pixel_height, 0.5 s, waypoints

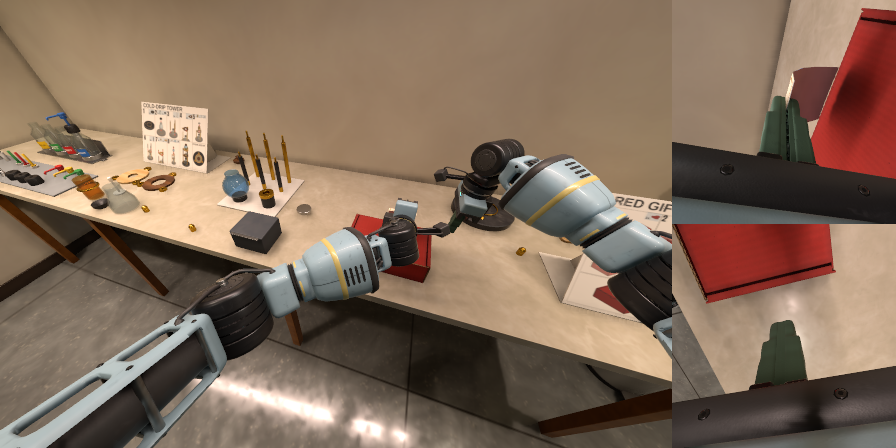R 315 415 447, -8 99 6, 33 -3 94, 0. L 190 392 483, 33 34 88, -11 94 -33, 0. Base. Head 0 42. Camera 570, 0 67 74, 100 0 0

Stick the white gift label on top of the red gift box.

R428227139 L399232133500500500500 B500500500
